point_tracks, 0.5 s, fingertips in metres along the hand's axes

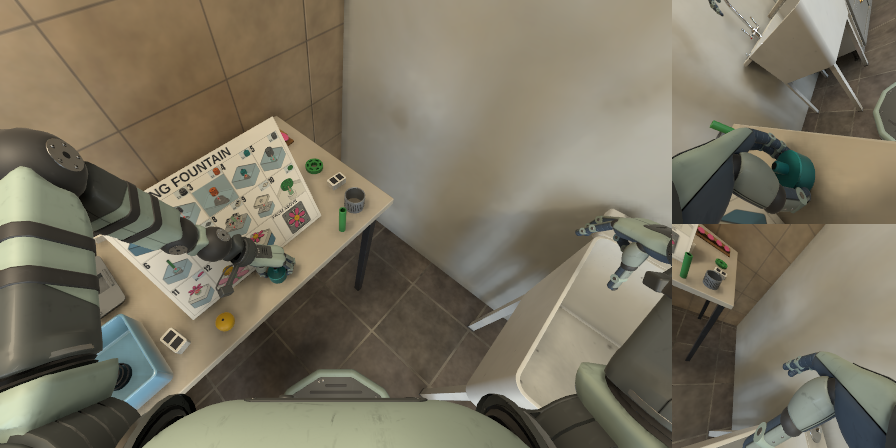R 445 55 489, 0 54 84, 0 -84 54, 81, tips 13 -11 103, 20 89 104, 5 90 105, -8 34 56. L -150 122 732, -1 53 85, -97 22 -15, 42, tips 12 -12 105, 20 -66 105, 6 -67 106, -9 -34 55. Base. Head 0 57. Camera 701, 0 -54 -84
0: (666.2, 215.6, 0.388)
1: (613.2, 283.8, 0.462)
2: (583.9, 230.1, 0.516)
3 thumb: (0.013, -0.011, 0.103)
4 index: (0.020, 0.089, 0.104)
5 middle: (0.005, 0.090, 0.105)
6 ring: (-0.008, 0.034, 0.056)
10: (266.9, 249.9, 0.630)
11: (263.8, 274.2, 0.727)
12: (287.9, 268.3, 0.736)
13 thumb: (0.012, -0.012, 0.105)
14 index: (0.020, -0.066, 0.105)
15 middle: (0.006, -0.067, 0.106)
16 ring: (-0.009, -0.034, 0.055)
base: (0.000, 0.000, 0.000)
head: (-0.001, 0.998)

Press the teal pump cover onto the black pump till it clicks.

0: (666.1, 215.6, 0.388)
1: (613.2, 283.8, 0.462)
2: (583.8, 230.1, 0.516)
3 thumb: (0.013, -0.010, 0.103)
4 index: (0.019, 0.089, 0.104)
6 ring: (-0.009, 0.034, 0.056)
10: (265.5, 246.3, 0.616)
11: (266.0, 270.7, 0.715)
12: (283.7, 266.4, 0.721)
13 thumb: (0.014, -0.035, 0.099)
14 index: (0.019, -0.054, 0.103)
15 middle: (0.005, -0.056, 0.103)
16 ring: (-0.009, -0.034, 0.052)
head: (-0.003, 0.997)
